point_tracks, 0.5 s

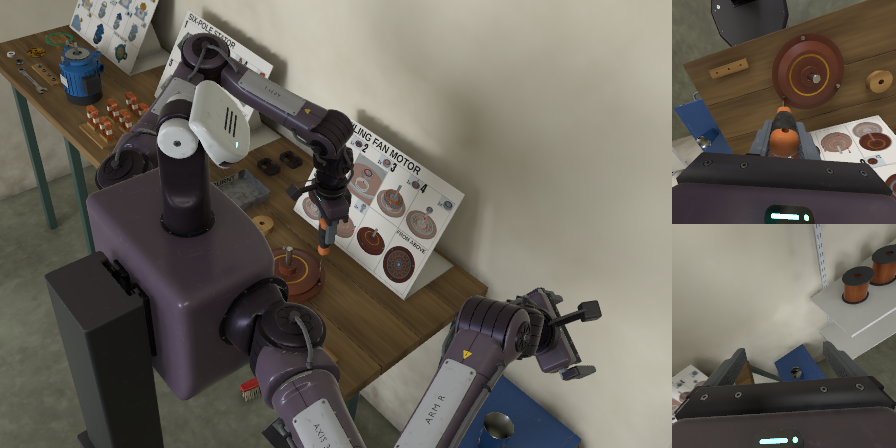R 374 177 1109, 63 16 76, 29 86 -41, 110. L -21 19 1557, -7 73 68, -36 -65 67, 31. Base. Camera 1266, 9 -74 -67
0: (539.3, 330.8, 1.017)
1: (552.3, 296.8, 1.136)
2: (587.4, 372.5, 1.082)
10: (329.3, 190.5, 1.476)
11: (321.7, 224.0, 1.574)
12: (329.8, 239.1, 1.540)
base: (0.000, 0.000, 0.000)

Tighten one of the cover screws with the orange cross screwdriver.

0: (539.2, 330.9, 1.016)
1: (552.1, 296.9, 1.135)
2: (587.3, 372.6, 1.081)
10: (328.9, 193.0, 1.481)
11: (322.2, 227.6, 1.576)
12: (328.8, 239.9, 1.548)
